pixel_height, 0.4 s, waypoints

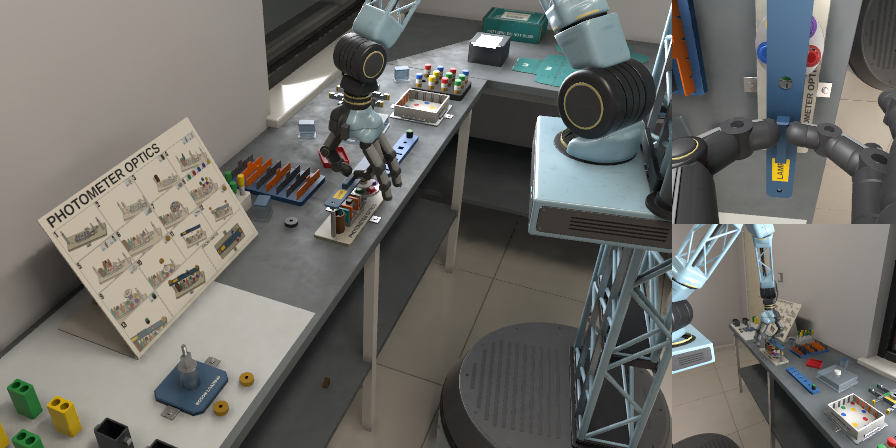R 28 775 1293, -5 100 3, 90 6 -42, 4, tips 0 -15 159, 30 95 176, 0 12 161, -30 95 176. Base. Camera 888, -1 58 82, 100 1 0

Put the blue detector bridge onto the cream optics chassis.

R352177105500500500496t500516490i500500500m500477484r500500500 B500500500
